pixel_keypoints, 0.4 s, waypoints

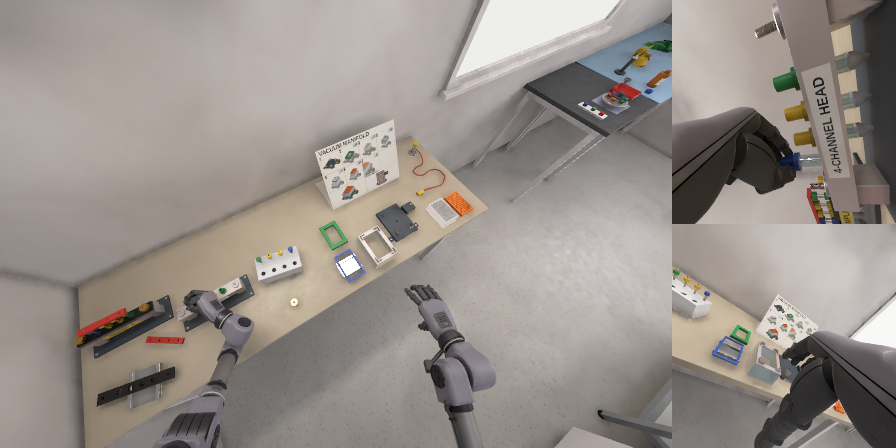R 255 269 717, -9 15 98, -25 -96 12, 96, tips 15 -12 123, 26 105 124, 5 106 125, -16 106 122, -40 102 103. L -524 288 803, -98 17 13, 16 98 -10, 9, tips 15 -35 124, 22 -61 126, 5 -58 124, -12 -43 56, -28 -40 51. Base. Head 0 62. Camera 968, 0 -47 -88

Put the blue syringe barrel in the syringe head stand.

R597638500583651500573597500t500500500 L387614526358623526357616525t502489497i499512496m500498502r500500500l500500500 B500500500
